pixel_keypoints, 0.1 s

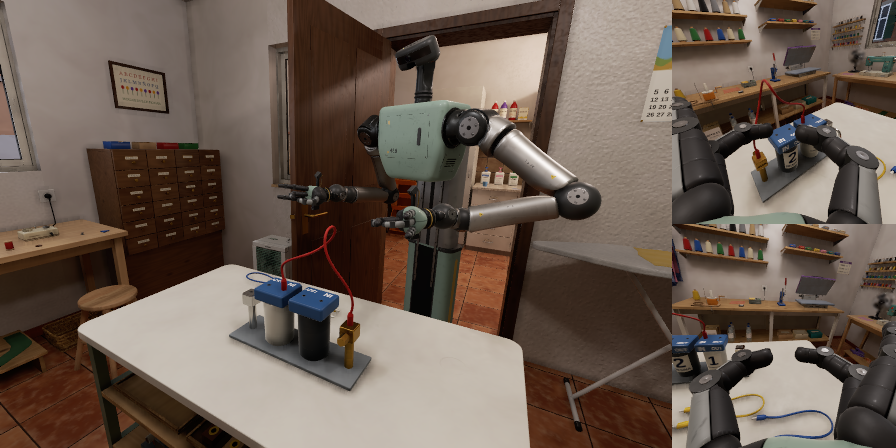R -155 -94 1126, -67 16 -72, -73 -34 60, 22, tips 0 -21 129, 23 102 129, 0 19 130, -23 103 129. L 113 1 793, -88 10 -46, -46 -6 88, 23, tips 0 21 129, 23 -101 131, 0 -19 130, -23 -102 129. Base. Camera 521, 2 -97 -25

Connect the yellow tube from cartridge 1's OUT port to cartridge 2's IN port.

R481457500463465497453458503t500500500i500499501m500501500r500500500 L566497513527505521532507530t500495498m500508497r500501502 B500500500
